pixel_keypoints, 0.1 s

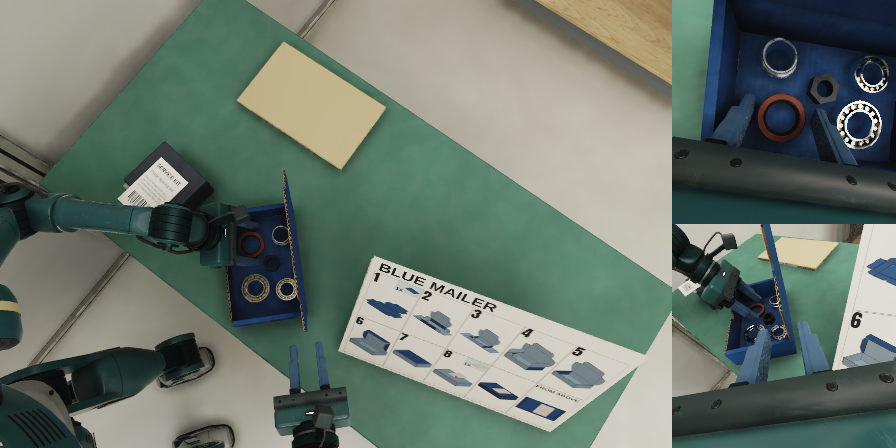R -48 210 872, -12 -79 60, 99 -13 3, 30. L -166 38 1049, 49 18 85, 5 97 -23, 63. Base. Camera 1058, 0 -22 -98

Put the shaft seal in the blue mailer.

R477801500 L373513500416561500415495501 B500500500
